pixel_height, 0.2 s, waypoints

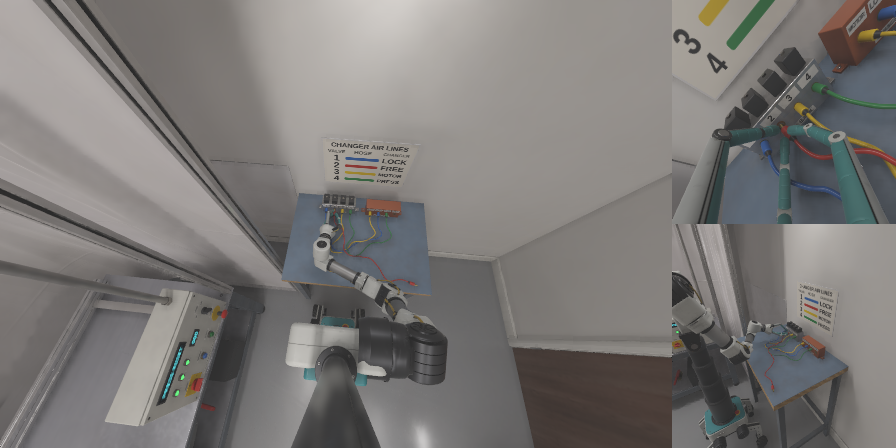R -16 1100 615, 18 42 89, 16 88 -45, 12, tips 0 -14 199, 10 7 201, -9 6 200. Base. Camera 1150, 0 89 45, 100 0 0

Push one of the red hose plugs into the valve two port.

R332212051500500500491t500500500i495497499m506493500 B500500500
